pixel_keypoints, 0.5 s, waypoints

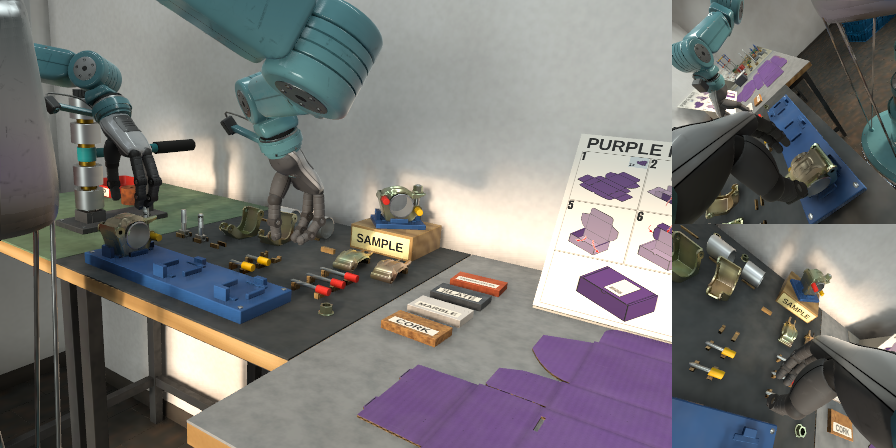R -77 15 900, -23 97 8, 76 13 64, 25, tips 15 27 124, 21 67 125, 4 67 125. L -351 -47 958, -7 97 25, -83 -20 52, 56, tips 15 -11 125, 24 -82 126, 6 -82 126. Base. Camera 335, 6 -97 -25

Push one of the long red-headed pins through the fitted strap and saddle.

R525442493504550523525544525t500500500i500500500m500500500 L293351500279451501310463498t500500500i500500500m500500500 B500500500
